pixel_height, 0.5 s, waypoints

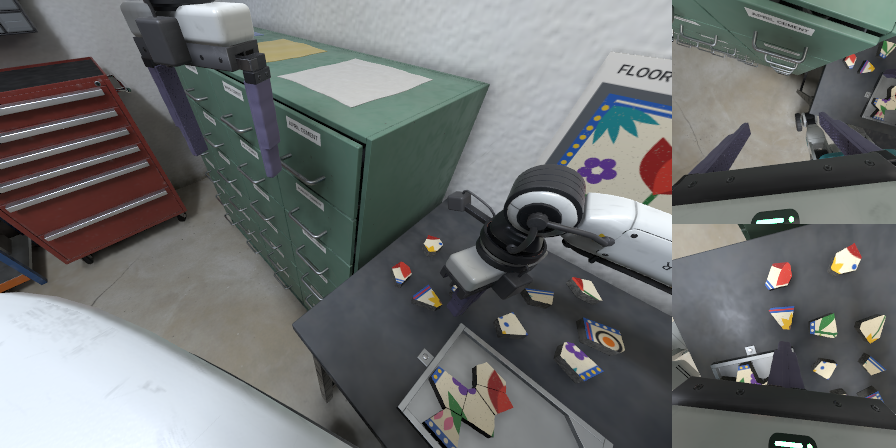R 221 429 202, 0 100 1, 93 -1 36, 0. L -150 188 321, 0 100 0, 91 0 -41, 128. Base. Camera 500, 0 72 69, 100 0 0

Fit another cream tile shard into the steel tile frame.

R457303082500500501573 L232154312
